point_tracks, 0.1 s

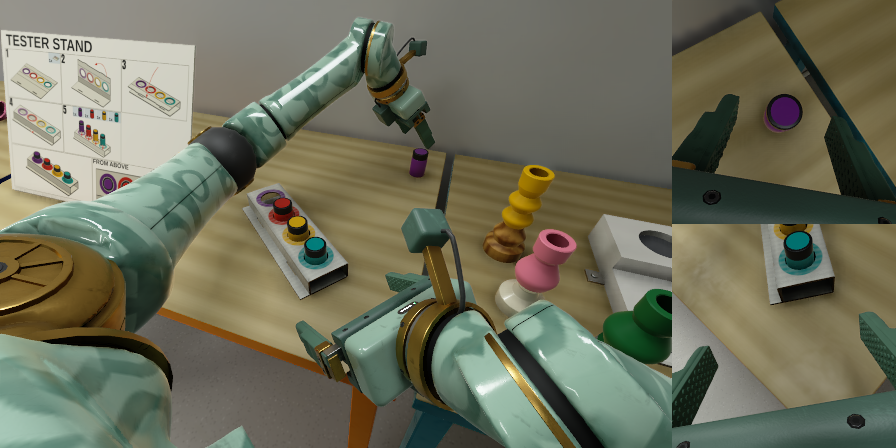R 20 89 347, -41 2 91, 84 -37 39, 108. L 165 -185 654, 54 43 72, 44 59 -68, 66. Base. Head 49 41. Camera 393, 0 -75 -66
0: (428.7, 340.0, 0.237)
1: (301.1, 335.1, 0.321)
2: (398.3, 279.5, 0.372)
10: (391.7, 89.3, 0.567)
11: (429.1, 141.3, 0.625)
12: (403.3, 124.6, 0.684)
base: (0.000, 0.000, 0.000)
head: (0.850, 0.721)

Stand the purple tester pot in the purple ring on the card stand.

0: (428.6, 340.2, 0.237)
1: (301.0, 335.1, 0.321)
2: (398.4, 279.7, 0.371)
10: (392.8, 91.4, 0.570)
11: (429.8, 142.9, 0.628)
12: (404.1, 126.1, 0.686)
